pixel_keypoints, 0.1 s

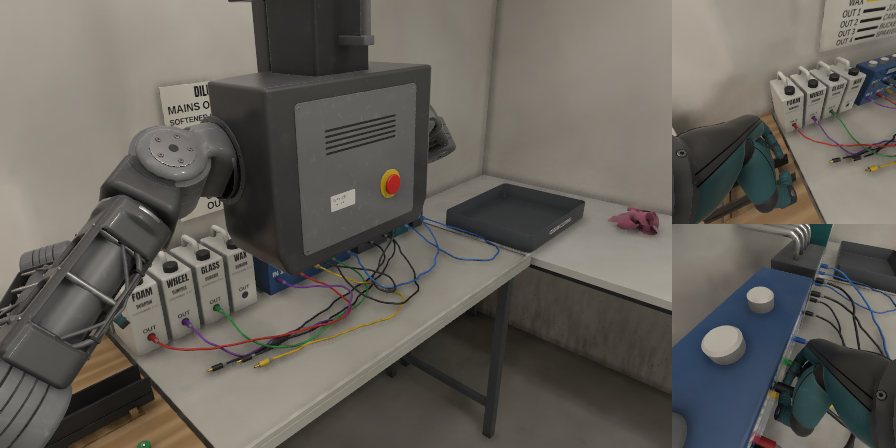R -71 79 1571, -46 80 39, 68 4 73, 1, tips 16 35 106, 18 57 108, 6 45 63, -10 43 56. L -414 194 962, 46 76 47, 61 11 -78, 11, tips 17 -29 106, 17 -66 108, 7 -43 74, -10 -40 66. Base. Camera 789, -3 -92 -39

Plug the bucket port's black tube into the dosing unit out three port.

R491486503472530506474530501t503520488i504480487m500500500r500501499 L245580502290649500286641505t500500500i500500500m500500499r500500500
